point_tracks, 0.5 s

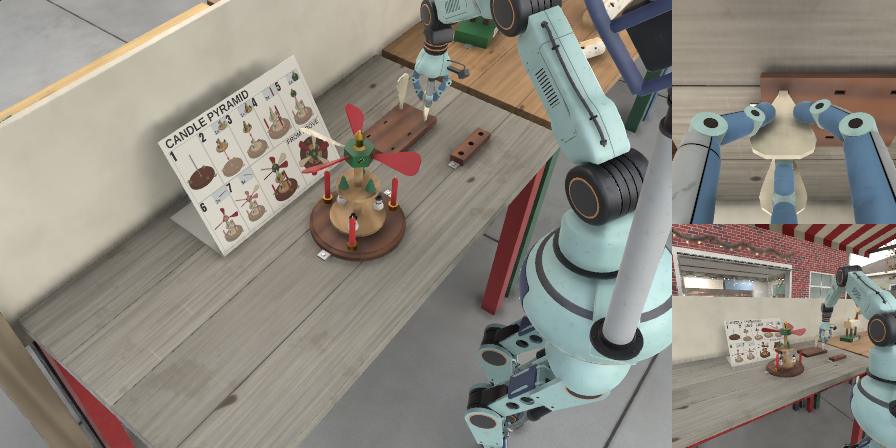R 247 -335 1716, 0 67 74, -93 27 -24, 20, tips 0 -17 147, 16 9 147, -16 9 147. Base. Camera 1149, -1 -67 -74
0: (432.9, 58.3, 1.627)
1: (434.6, 95.3, 1.721)
2: (421.1, 98.6, 1.712)
3: (0.000, -0.017, 0.147)
4: (0.016, 0.009, 0.147)
5: (-0.016, 0.009, 0.147)
base: (0.000, 0.000, 0.000)

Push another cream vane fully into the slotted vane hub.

0: (432.4, 62.5, 1.636)
1: (431.3, 99.8, 1.729)
2: (423.5, 101.7, 1.723)
3: (0.000, -0.008, 0.147)
4: (0.008, 0.004, 0.147)
5: (-0.008, 0.005, 0.147)
